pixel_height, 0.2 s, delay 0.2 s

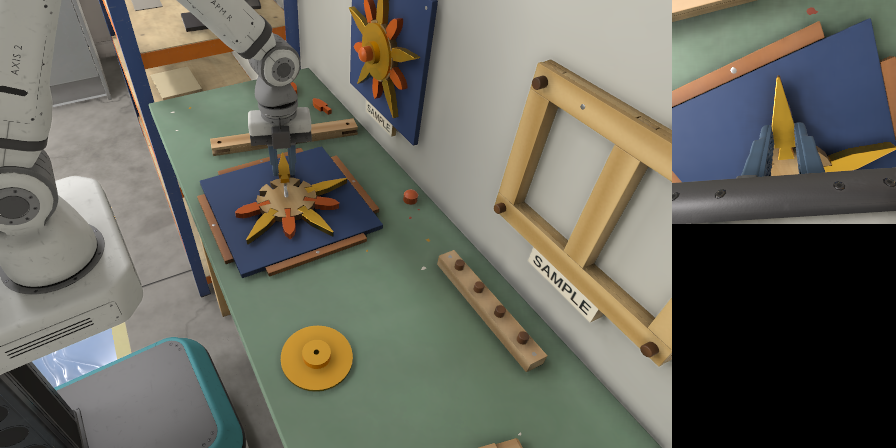R -103 602 767, 0 100 -1, 99 0 13, 21. Camera 639, 0 70 71, 100 0 0

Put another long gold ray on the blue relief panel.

R283171028500500500479
